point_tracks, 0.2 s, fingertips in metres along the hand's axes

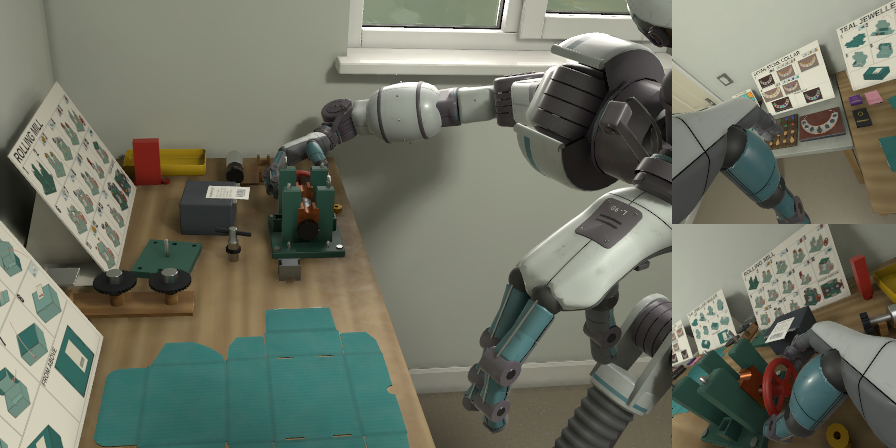R -80 -83 1647, 10 83 -55, -99 2 -14, 85, tips 21 6 153, 33 111 155, 8 112 154. L 179 124 613, -5 88 47, 85 -21 48, 119, tips 21 14 152, 30 -130 154, 6 -130 154. Base. Camera 758, 5 -88 -47
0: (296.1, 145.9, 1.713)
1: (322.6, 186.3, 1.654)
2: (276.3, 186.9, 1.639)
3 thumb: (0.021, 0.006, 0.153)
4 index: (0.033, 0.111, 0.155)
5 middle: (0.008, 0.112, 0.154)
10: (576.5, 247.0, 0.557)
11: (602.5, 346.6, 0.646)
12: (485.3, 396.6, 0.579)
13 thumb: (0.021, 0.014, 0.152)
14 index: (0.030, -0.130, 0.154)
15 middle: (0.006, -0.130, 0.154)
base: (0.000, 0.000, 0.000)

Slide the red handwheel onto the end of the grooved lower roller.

0: (296.6, 146.4, 1.708)
1: (319.8, 187.1, 1.648)
2: (280.0, 187.5, 1.635)
3 thumb: (0.024, 0.040, 0.150)
4 index: (0.031, 0.094, 0.155)
5 middle: (0.009, 0.095, 0.152)
10: (576.8, 246.9, 0.557)
11: (602.6, 346.6, 0.646)
12: (485.5, 396.6, 0.579)
